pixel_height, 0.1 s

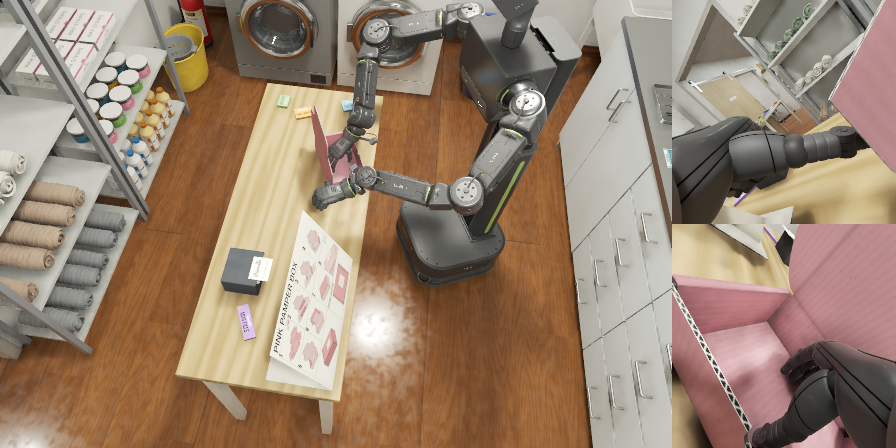R 28 1434 1118, 0 100 -1, -81 -1 -59, 64, tips 13 0 105, 18 77 105, 3 78 105, -11 79 102, -23 80 90. L -54 1331 873, -45 89 -11, 87 46 20, 19, tips 90 0 66, 17 -31 58, 4 -33 54, -8 -31 49, -17 -28 49. Base. Camera 1448, 1 86 52, 100 -1 0

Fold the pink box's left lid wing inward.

R340165006501500499482t500513500i500494500m500497500r500500500l500500501 L322203115499500503501t500500500i500497497m500500500r500500501l499497497
